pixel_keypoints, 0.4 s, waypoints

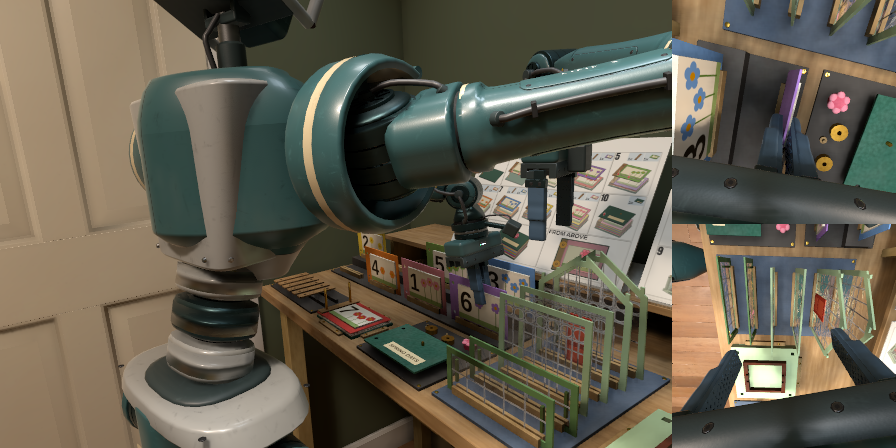R 312 0 628, 7 98 20, 70 -19 68, 94. L 287 143 847, 20 98 7, -86 20 -47, 5. Base. Camera 409, -7 -98 -20

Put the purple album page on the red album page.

R714374501 L634506496641598498648594495 B500500500
